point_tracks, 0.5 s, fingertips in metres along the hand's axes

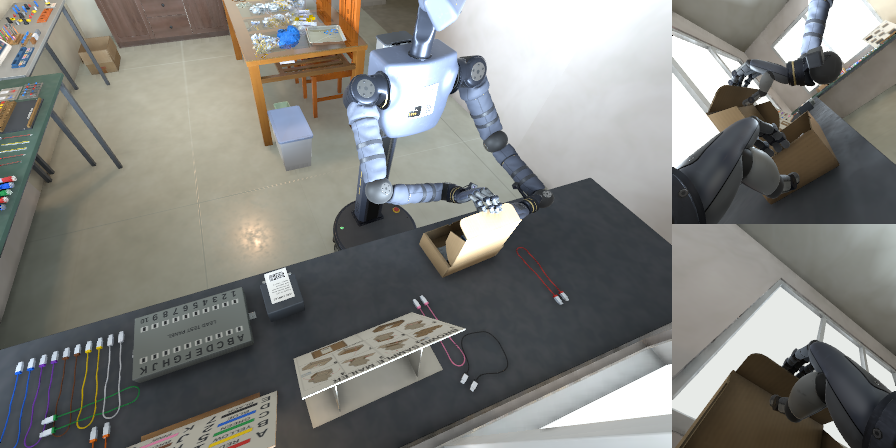R 526 -37 1009, 39 78 -48, 5 -54 -84, 35, tips 15 22 124, 18 73 125, 4 71 126, -14 74 122, -28 69 109. L 608 1 1194, -63 67 40, 66 19 72, 40, tips 15 -20 125, 22 -74 125, 5 -76 125, -12 -75 122, -28 -77 109. Base. Camera 1012, 2 -60 -80
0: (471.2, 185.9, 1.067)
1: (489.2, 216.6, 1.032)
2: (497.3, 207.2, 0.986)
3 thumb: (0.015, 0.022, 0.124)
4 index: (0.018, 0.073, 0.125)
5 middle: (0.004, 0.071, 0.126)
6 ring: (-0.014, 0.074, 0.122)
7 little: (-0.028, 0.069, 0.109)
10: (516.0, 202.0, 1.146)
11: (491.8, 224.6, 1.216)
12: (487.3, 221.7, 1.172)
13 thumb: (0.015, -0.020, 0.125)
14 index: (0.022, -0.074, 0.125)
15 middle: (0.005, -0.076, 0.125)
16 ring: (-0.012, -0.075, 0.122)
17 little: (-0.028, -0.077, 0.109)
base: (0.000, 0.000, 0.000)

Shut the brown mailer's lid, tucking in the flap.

0: (469.7, 169.0, 1.050)
1: (479.3, 205.6, 1.061)
2: (498.5, 190.2, 0.961)
3 thumb: (0.016, -0.007, 0.125)
4 index: (0.021, 0.103, 0.126)
5 middle: (0.004, 0.101, 0.127)
6 ring: (-0.013, 0.100, 0.123)
7 little: (-0.028, 0.103, 0.104)
10: (512.1, 206.2, 1.161)
11: (488.1, 227.4, 1.231)
12: (484.4, 226.0, 1.199)
14 index: (0.022, -0.068, 0.125)
15 middle: (0.005, -0.050, 0.119)
